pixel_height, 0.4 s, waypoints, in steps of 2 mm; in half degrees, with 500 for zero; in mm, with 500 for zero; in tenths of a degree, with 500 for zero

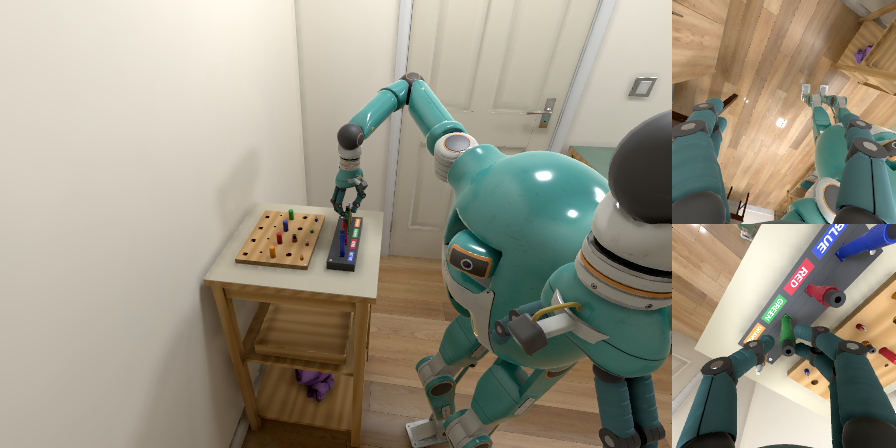R 35 565 926, -1 100 0, -84 -1 -54, 21, tips 0 -19 146, 12 19 147, -12 18 147. L 203 322 187, 0 100 0, -26 0 97, 126, tips 0 75 145, 12 -74 147, -12 -74 147. Base. Camera 1525, 0 55 83, 100 1 0

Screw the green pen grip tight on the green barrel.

R348209480500509500486t500508500i500494500m500492500 B500500500
